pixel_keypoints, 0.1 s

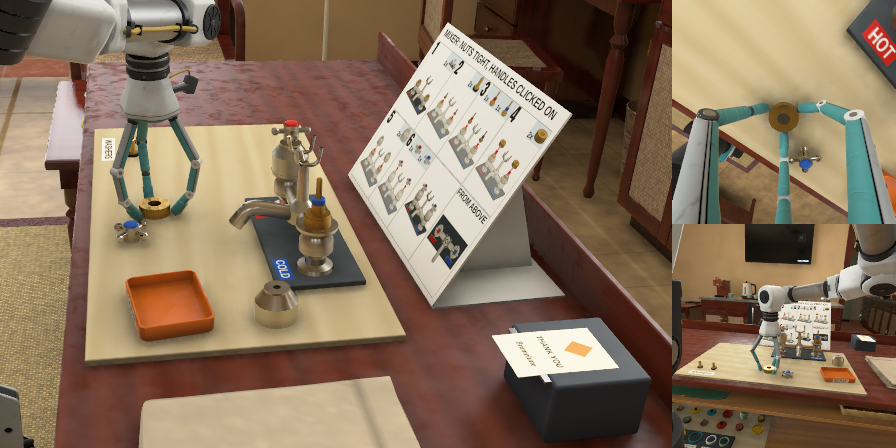R -272 -28 1346, -5 89 46, 40 44 -81, 52, tips 0 -33 199, 27 16 199, -28 17 199. Base. Camera 626, 6 -89 -45

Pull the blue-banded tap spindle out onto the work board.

R319325485319427483326453487t500508500i493496500m506496500 B500500500
